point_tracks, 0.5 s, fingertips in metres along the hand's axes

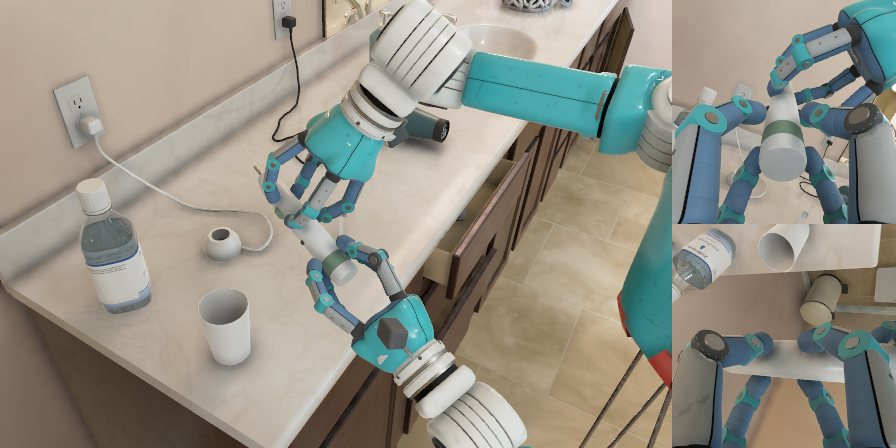R -45 -22 619, -57 64 51, -1 62 -78, 31, tips 0 -20 122, 22 0 122, 0 24 122, -24 0 123. L 0 40 594, -61 -72 33, 41 -64 -65, 38, tips 0 26 123, 26 0 123, 0 -26 123, -26 0 123. Camera 691, -1 -77 -63
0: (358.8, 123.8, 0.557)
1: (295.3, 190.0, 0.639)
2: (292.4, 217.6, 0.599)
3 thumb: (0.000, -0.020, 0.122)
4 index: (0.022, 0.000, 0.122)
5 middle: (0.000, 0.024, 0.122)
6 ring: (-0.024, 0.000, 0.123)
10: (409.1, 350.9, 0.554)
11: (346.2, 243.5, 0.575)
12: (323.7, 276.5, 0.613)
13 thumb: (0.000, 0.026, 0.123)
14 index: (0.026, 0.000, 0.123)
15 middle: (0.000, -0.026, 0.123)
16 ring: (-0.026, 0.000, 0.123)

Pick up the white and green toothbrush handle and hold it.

0: (364.7, 129.6, 0.554)
1: (299.8, 199.5, 0.630)
2: (298.0, 219.3, 0.602)
3 thumb: (-0.001, 0.005, 0.107)
4 index: (-0.014, 0.002, 0.097)
5 middle: (-0.003, -0.016, 0.092)
6 ring: (0.017, 0.001, 0.087)
10: (402.5, 343.8, 0.557)
11: (336.2, 242.7, 0.583)
12: (321.2, 265.4, 0.609)
13 thumb: (0.000, 0.015, 0.123)
14 index: (0.016, 0.000, 0.123)
15 middle: (0.000, -0.016, 0.123)
16 ring: (-0.016, 0.000, 0.123)
